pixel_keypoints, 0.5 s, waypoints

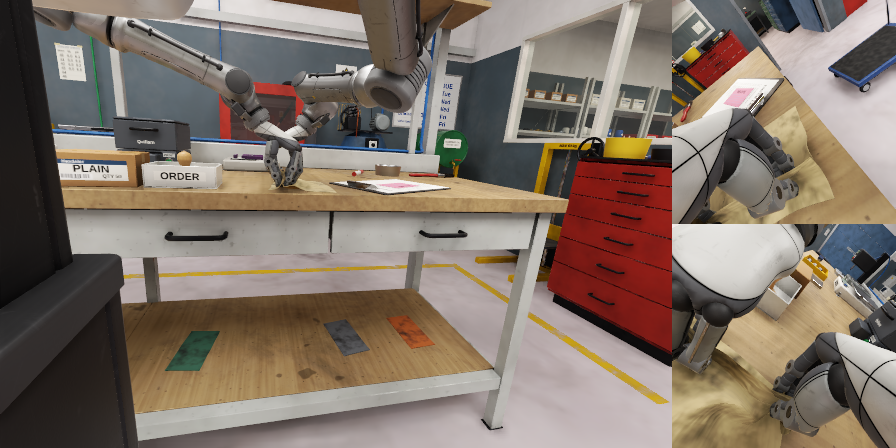R -157 -139 903, -7 97 25, -97 -1 -23, 1, tips 17 41 134, 26 56 136, 7 60 136, -11 62 133. L -129 -105 782, -5 97 25, -97 1 -23, 1, tips 16 -37 133, 25 -53 135, 7 -57 135, -12 -61 133. Camera 967, 6 -97 -25

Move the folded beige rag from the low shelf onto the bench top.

R442364498456429506425428488t494462498i499534499m499530499r500527498 L442363496425437487459437506t496524501i497455498m500466500r501473498
